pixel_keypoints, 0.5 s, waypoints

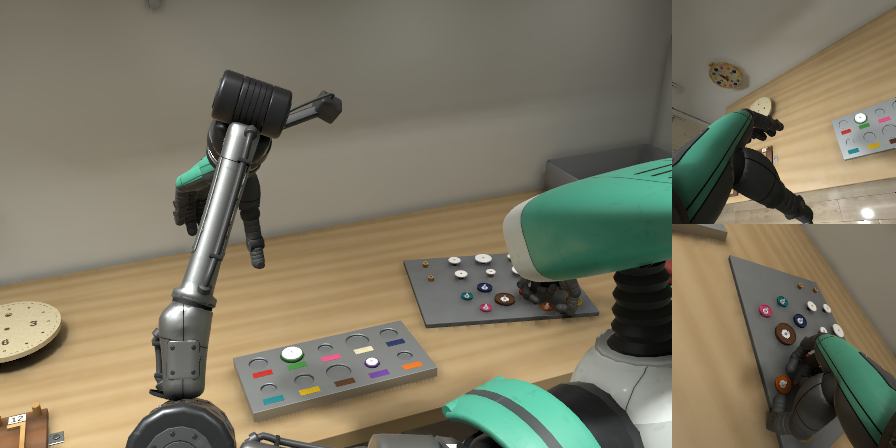R 388 157 1321, 2 90 44, -78 -26 57, 18, tips 17 24 106, 17 70 108, 6 43 74, -10 40 66, -21 39 59. L -123 19 866, 3 90 44, 57 35 -75, 96, tips 15 12 123, 21 -106 124, 4 -106 125, -13 -107 122, -28 -104 102. Base. Camera 1578, -3 -90 -44

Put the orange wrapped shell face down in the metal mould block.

R715542501716631503701623500t500505501i500496501m500500499l500500500 L387383501421549500377498500 B500500500
